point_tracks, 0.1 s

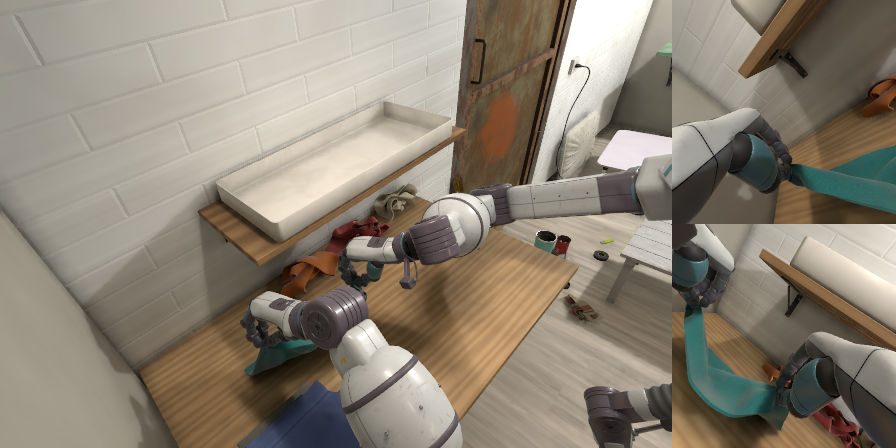R 50 136 911, -16 67 72, -83 -48 26, 2, tips 22 51 151, 31 73 155, 6 74 154. L -146 242 783, -30 74 60, 79 55 -29, 0, tips 22 -53 151, 30 -72 155, 6 -66 152. Base. Camera 844, -11 -78 -61
0: (366.2, 248.1, 0.824)
1: (359.2, 281.1, 0.908)
2: (351.5, 276.3, 0.914)
3: (0.022, 0.051, 0.151)
4: (0.031, 0.073, 0.155)
5: (0.006, 0.074, 0.154)
10: (277.2, 303.0, 0.711)
11: (269.1, 341.1, 0.780)
12: (262.1, 335.1, 0.786)
13: (0.022, -0.053, 0.151)
14: (0.030, -0.072, 0.155)
15: (0.006, -0.066, 0.152)
base: (0.000, 0.000, 0.000)

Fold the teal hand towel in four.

0: (374.2, 238.2, 0.826)
1: (365.1, 271.2, 0.911)
2: (358.1, 267.0, 0.916)
3: (0.026, 0.078, 0.139)
4: (0.029, 0.052, 0.146)
5: (0.007, 0.065, 0.150)
10: (285.6, 295.2, 0.711)
11: (273.7, 333.9, 0.778)
12: (266.5, 327.9, 0.783)
13: (0.025, -0.079, 0.139)
14: (0.029, -0.049, 0.145)
15: (0.006, -0.060, 0.149)
